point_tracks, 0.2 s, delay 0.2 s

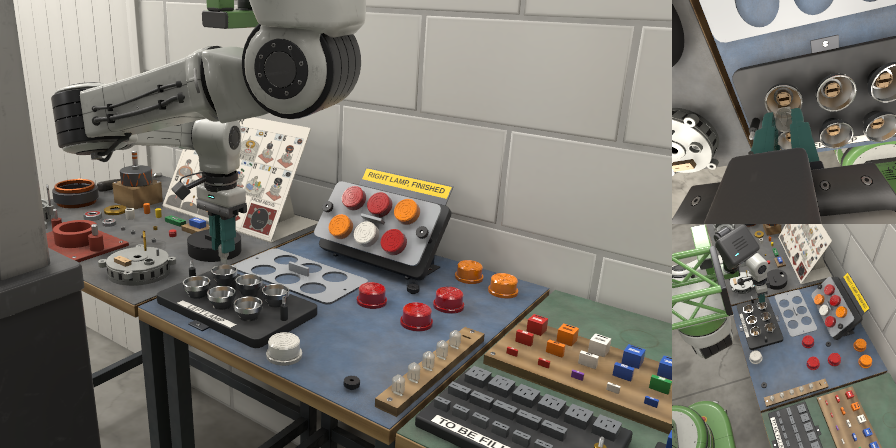R -229 41 1344, -2 94 34, 78 23 -58, 18. Base. Camera 613, 2 -94 -35
0: (219.8, 186.7, 1.303)
1: (216.0, 241.1, 1.355)
2: (228.7, 245.7, 1.333)
base: (0.000, 0.000, 0.000)

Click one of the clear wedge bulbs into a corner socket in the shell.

0: (220.2, 193.7, 1.308)
1: (219.3, 248.7, 1.355)
2: (226.0, 251.2, 1.344)
